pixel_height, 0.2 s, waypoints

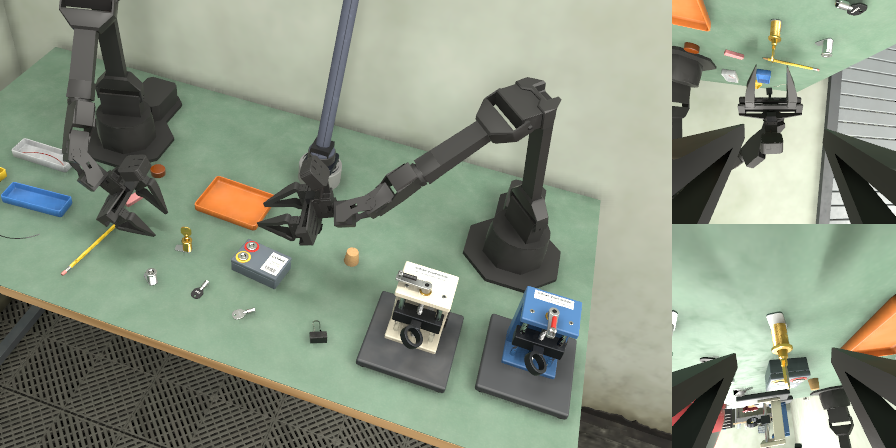R -267 1039 1009, 71 69 -10, 24 -10 97, 60. L -45 933 945, -93 33 15, -15 4 -99, 50. Camera 1106, 7 71 70, 100 -9 0

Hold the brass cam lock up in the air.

R163224057495490496501 L252210162497507508500
